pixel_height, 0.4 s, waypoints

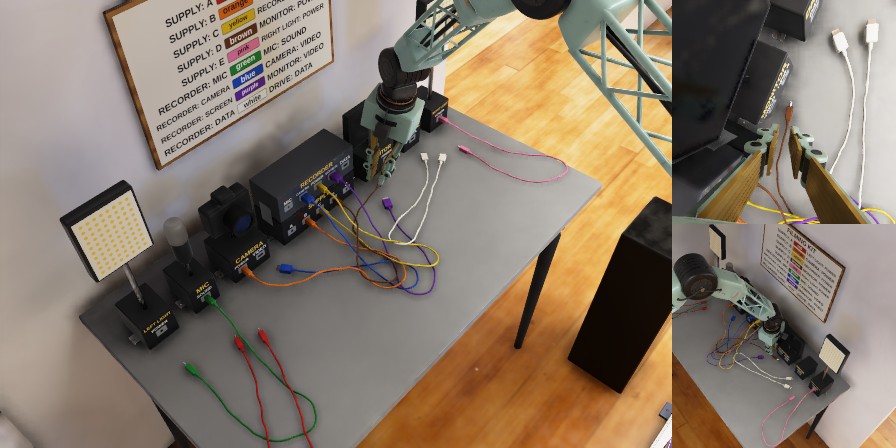R 57 1100 1178, -16 98 7, 88 17 -45, 19. Base. Camera 1168, -3 74 67, 100 4 0

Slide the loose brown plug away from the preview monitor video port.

R376183029500502500500 B500500500
